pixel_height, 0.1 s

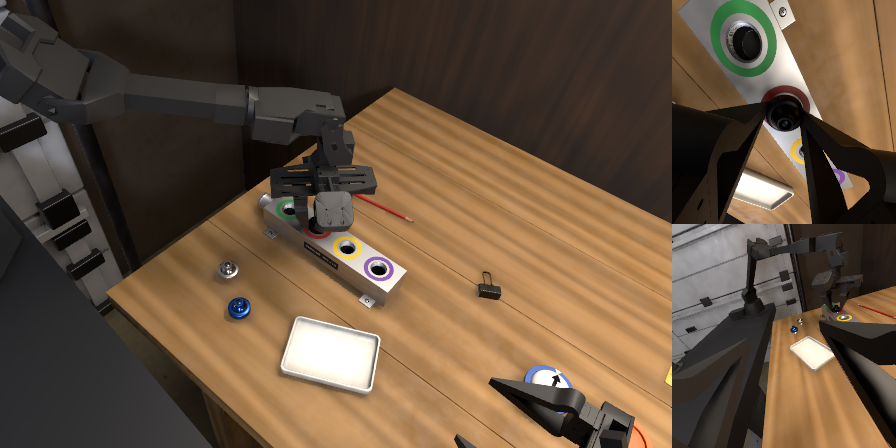R 173 415 150, -77 11 63, 63 3 77, 66. L 25 556 493, 0 100 -1, 99 0 14, 31. Camera 610, 7 74 66, 100 -9 0

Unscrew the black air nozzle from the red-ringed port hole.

L319223054500452500496
